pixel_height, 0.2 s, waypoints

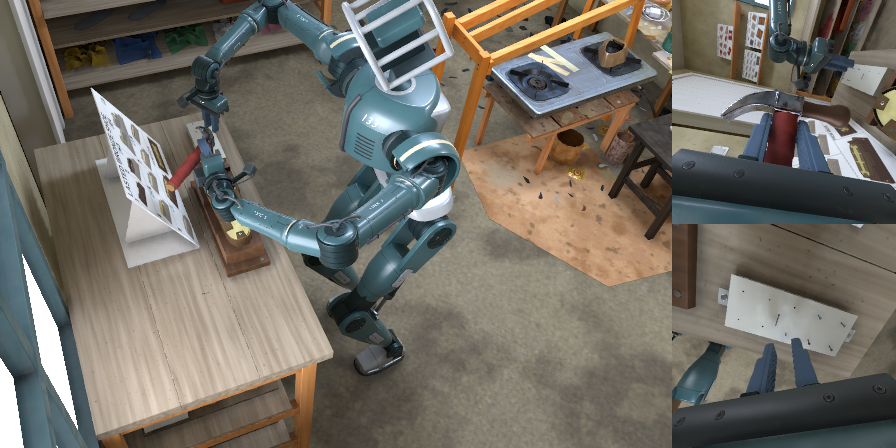R -281 1398 1526, 1 100 0, -81 1 59, 20. L -255 1212 1236, -39 4 92, 2 100 -4, 30. Base. Camera 1476, 5 77 64, 100 -7 0

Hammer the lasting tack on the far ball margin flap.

R211125075500500500500 L201145272500500500470 B500500500
